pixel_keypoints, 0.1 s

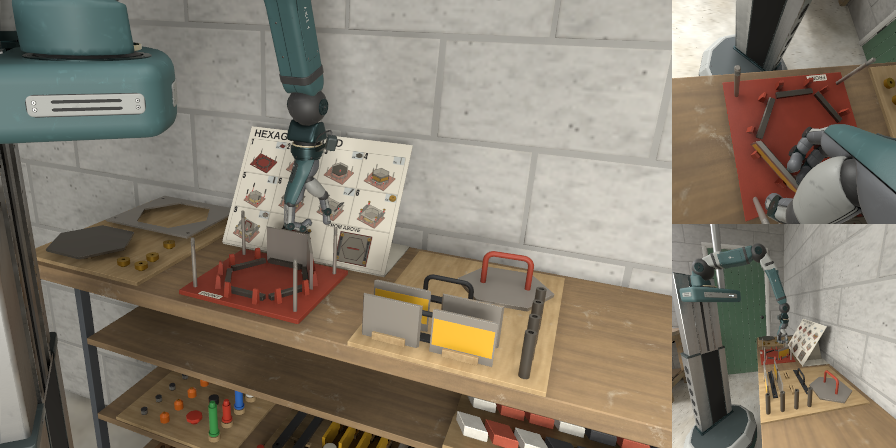R -24 -6 1190, 57 72 40, -80 60 5, 16, tips 17 43 121, 24 74 97, 5 75 103. Base. Camera 553, 3 -94 -35

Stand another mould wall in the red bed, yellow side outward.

R460413488504473478487491482t498494503i500500500m500500500 B500500500
